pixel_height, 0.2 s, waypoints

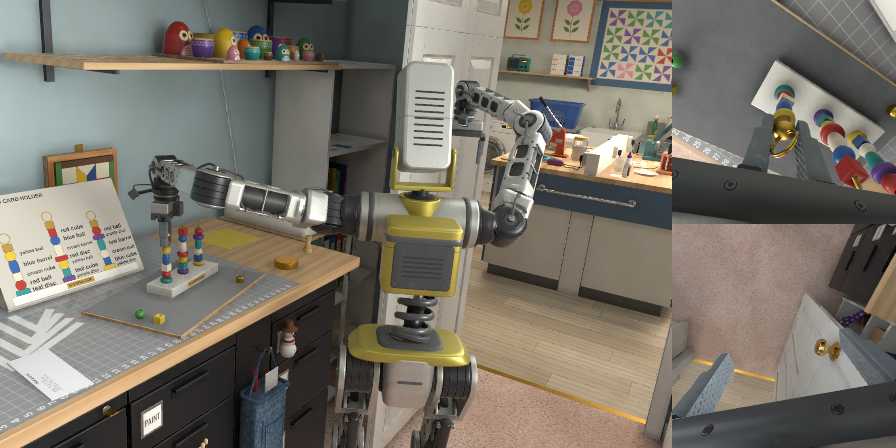R 408 325 1891, 0 100 0, -100 0 1, 110. L -432 562 1608, 0 100 -1, 4 1 100, 22. Base. Camera 719, 2 29 96, 100 -7 0

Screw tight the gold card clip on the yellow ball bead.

R458158393 L165240159500569500509 B500500500
